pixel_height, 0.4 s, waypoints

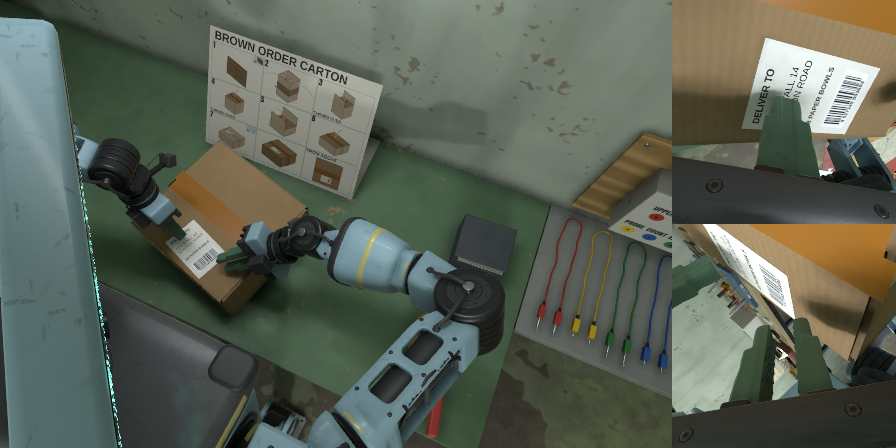R -222 893 314, -87 49 -5, 47 79 -40, 16. L -330 898 380, 27 94 -22, 72 -34 -60, 0. Base. Camera 1054, 0 91 41, 100 0 0

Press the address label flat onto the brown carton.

R228264144500500500500 L203253144500501500500 B500500500
